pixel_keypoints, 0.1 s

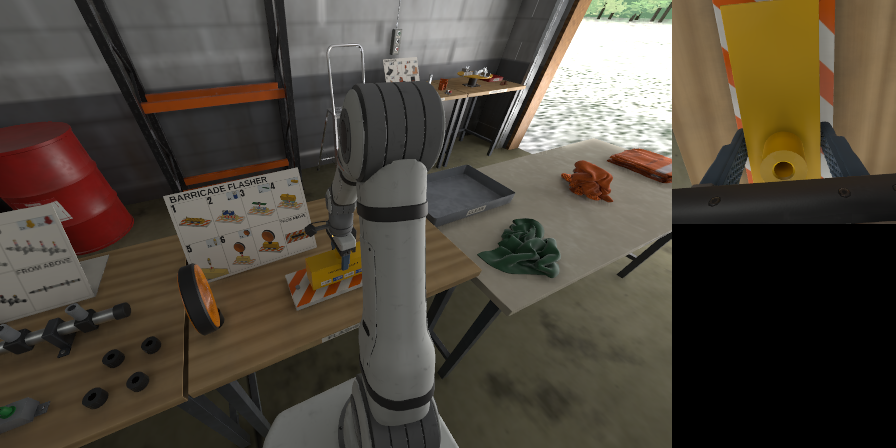R 12 107 791, 0 75 66, -40 -61 69, 64. Base. Camera 1559, 0 -75 -66

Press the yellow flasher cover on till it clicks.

R503507500510565496497535504 B500500500
